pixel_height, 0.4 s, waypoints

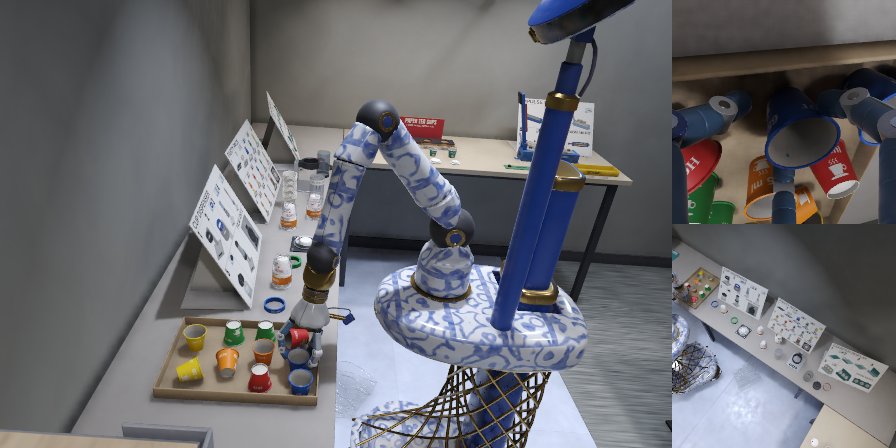R -26 835 907, -14 96 -23, -49 -27 -83, 54, tips 0 -35 147, 30 17 147, -31 18 147. Base. Camera 877, 3 46 88, 100 -7 0

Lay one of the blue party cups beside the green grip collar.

R301355042500500500481t500504499i496498499m505498499 B500500500
